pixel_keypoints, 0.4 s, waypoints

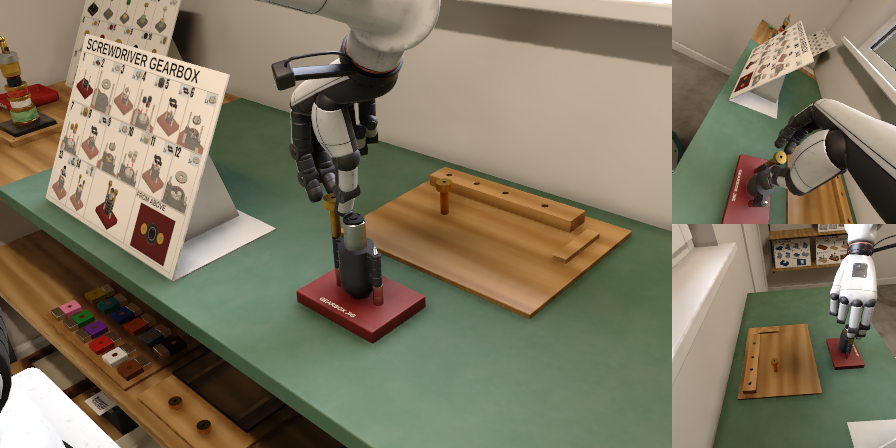R -4 -38 915, 8 86 50, -44 -42 80, 33, tips 21 39 177, 34 94 178, 9 93 178, -14 58 94, -31 55 84. Base. Camera 566, -8 -87 -49

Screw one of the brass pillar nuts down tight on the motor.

R488318501504466504488444498t500505500i500494500m500496500r500500499l500500500 B501500500
